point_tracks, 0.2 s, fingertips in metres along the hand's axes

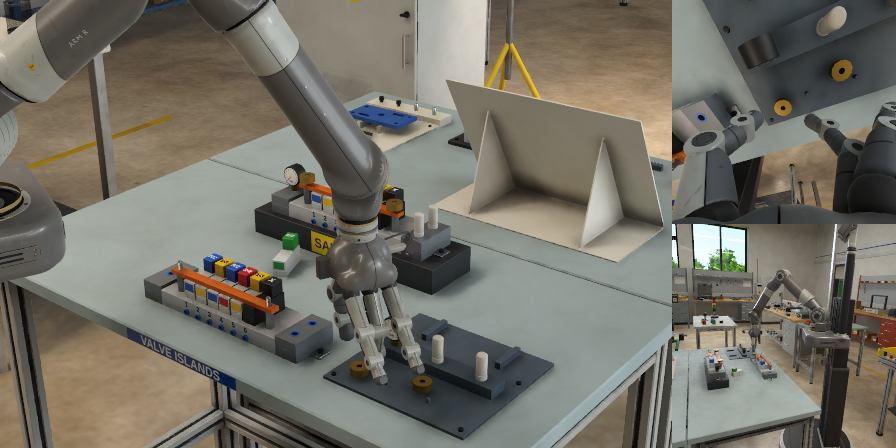R 35 175 1692, 2 91 41, 44 36 -82, 56, tips 0 -40 176, 30 123 158, 0 39 178, -30 125 157. Base. Camera 938, -2 -91 -42
0: (356.9, 267.7, 1.643)
1: (346.6, 327.6, 1.724)
2: (369.6, 350.1, 1.661)
3 thumb: (0.000, -0.040, 0.176)
4 index: (0.030, 0.123, 0.158)
5 middle: (0.000, 0.039, 0.178)
6 ring: (-0.030, 0.125, 0.157)
base: (0.000, 0.000, 0.000)

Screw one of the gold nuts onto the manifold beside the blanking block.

0: (356.9, 272.7, 1.646)
1: (348.2, 333.7, 1.723)
2: (368.1, 353.2, 1.669)
3 thumb: (0.000, -0.031, 0.176)
4 index: (0.030, 0.125, 0.157)
5 middle: (0.000, 0.031, 0.178)
